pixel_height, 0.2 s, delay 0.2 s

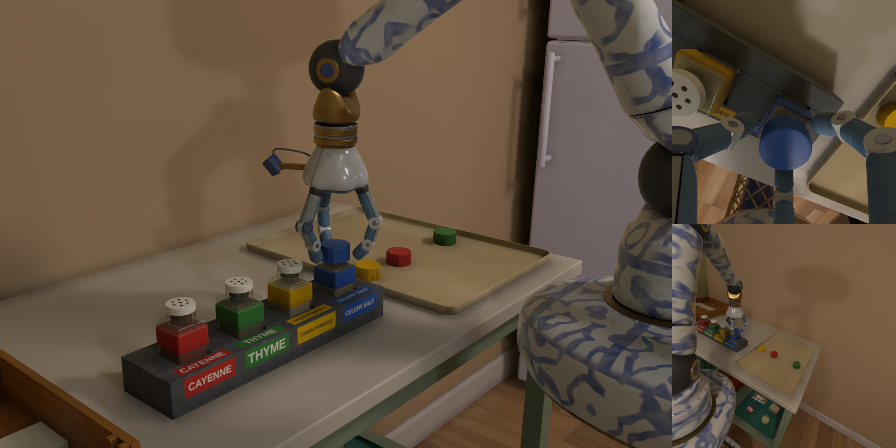R -2 334 977, -1 100 1, 67 0 74, 54, tips 0 -35 146, 30 18 147, -30 17 146. Base. Camera 444, 0 29 96, 100 0 0

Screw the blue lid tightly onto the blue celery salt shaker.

R334246110501402499499t500500500i500500500m501500500 B500500500
